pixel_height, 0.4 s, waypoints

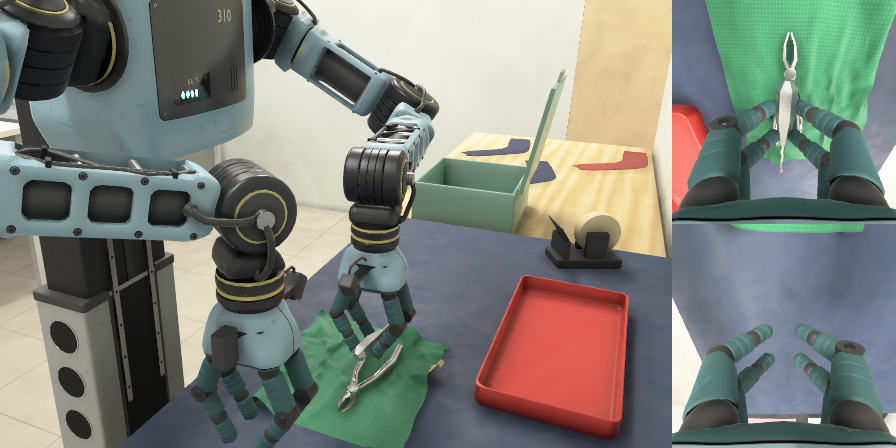R -73 384 479, 0 100 0, 91 0 -41, 22, tips 19 -19 131, 19 19 131, -19 19 131, -19 -19 131. L 51 421 696, 1 100 0, -90 1 43, 15, tips 19 17 131, 19 -14 131, -19 -12 131, -19 12 131. Base. Camera 485, 0 35 94, 100 -1 0

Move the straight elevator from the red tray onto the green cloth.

R255422100500500500501i500500499m500500500r500500500 L323348057500499501485t500485495i500527486m500523488r500477489 B500500500
